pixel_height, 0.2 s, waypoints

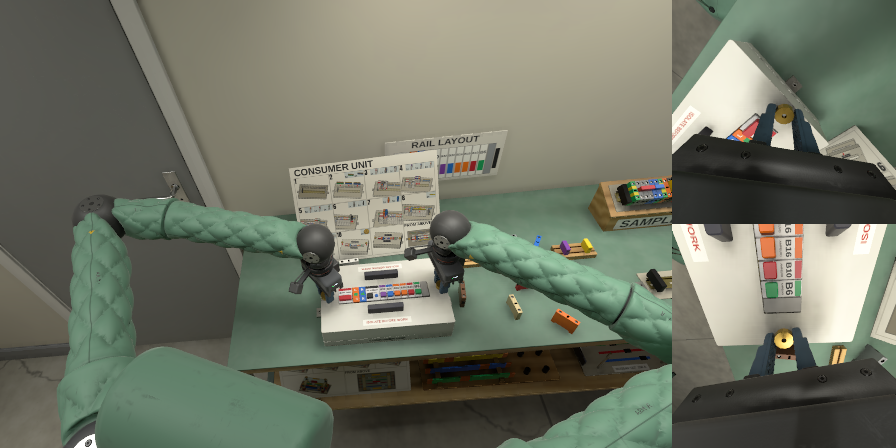R 185 900 597, 0 100 0, -23 0 97, 24. L -114 901 586, 0 100 0, -61 0 79, 24. Camera 992, -7 73 68, 100 10 0

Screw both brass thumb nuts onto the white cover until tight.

R440283093500554500476 L325293092500555500476
